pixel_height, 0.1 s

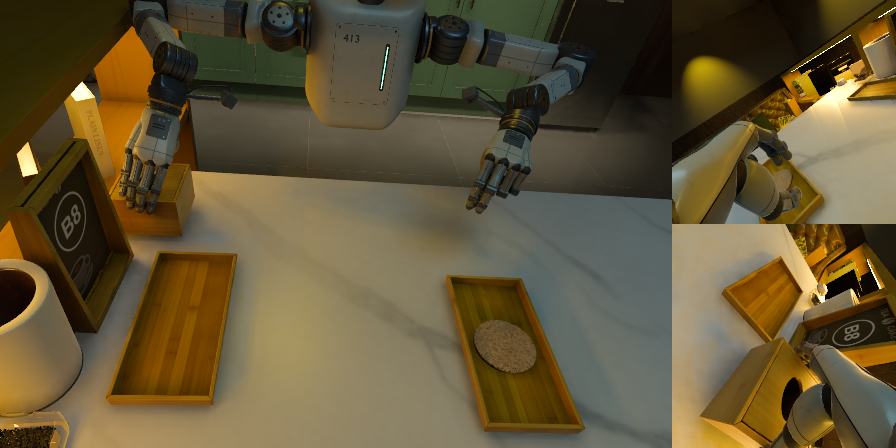R -287 546 706, -29 96 4, 4 6 -100, 96, tips 15 -15 120, 21 118 115, 4 115 120, -12 115 117, -28 110 98. L 284 481 637, -29 86 -41, 29 49 82, 34, tips 15 -22 124, 23 -71 125, 6 -72 125, -10 -40 66, -21 -39 60. Camera 628, 6 65 75, 100 -9 0

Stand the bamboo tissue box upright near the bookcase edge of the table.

R156189072500500500500t498516504i500495502m500493502r500495502l500502500 L475201147500500500501t500500500i500500500m500500500r500500499l500500499
